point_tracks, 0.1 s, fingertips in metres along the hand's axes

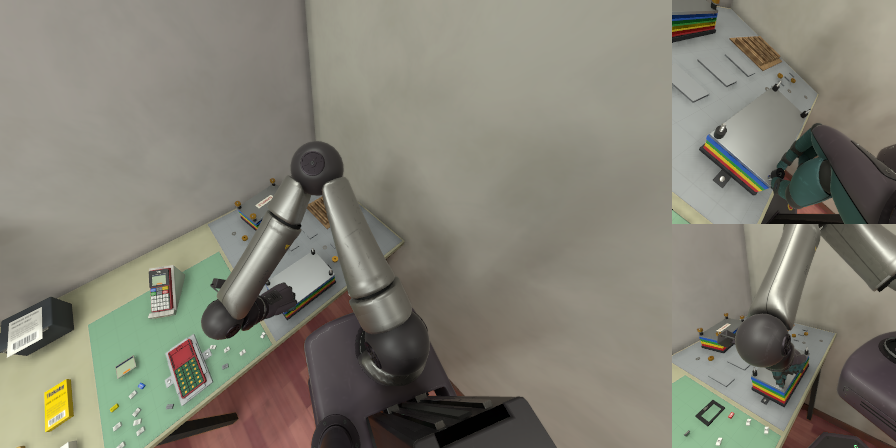R -158 240 669, 0 61 80, 68 -58 44, 3, tips 15 33 124, 16 57 126, 6 45 63, -10 43 56, -22 42 51. Base. Camera 1637, 0 -61 -80
0: (273.1, 288.4, 0.574)
1: (279.0, 306.3, 0.664)
2: (285.0, 300.6, 0.674)
3 thumb: (0.015, 0.033, 0.124)
4 index: (0.016, 0.057, 0.126)
5 middle: (0.006, 0.045, 0.063)
6 ring: (-0.010, 0.043, 0.056)
7 little: (-0.022, 0.042, 0.051)
base: (0.000, 0.000, 0.000)

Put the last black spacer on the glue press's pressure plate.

0: (274.0, 289.5, 0.579)
1: (280.0, 306.7, 0.670)
2: (285.3, 301.8, 0.679)
3 thumb: (0.017, 0.046, 0.120)
4 index: (0.018, 0.045, 0.122)
6 ring: (-0.010, 0.043, 0.055)
